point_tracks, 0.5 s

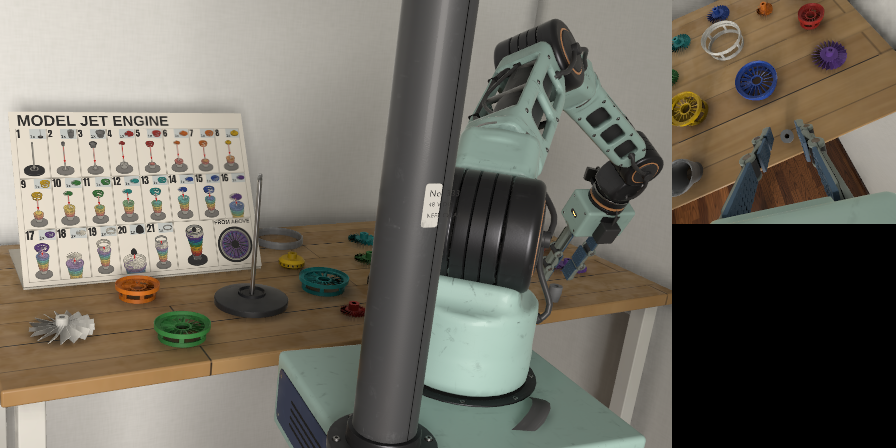R 411 82 1476, -23 67 71, 94 -2 33, 40. Base. Camera 1300, 10 -95 -30
0: (588.1, 224.2, 1.391)
1: (544.3, 268.2, 1.467)
2: (572.2, 267.1, 1.486)
base: (0.000, 0.000, 0.000)

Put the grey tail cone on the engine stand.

0: (585.9, 237.4, 1.398)
1: (542.4, 280.5, 1.474)
2: (570.3, 279.2, 1.493)
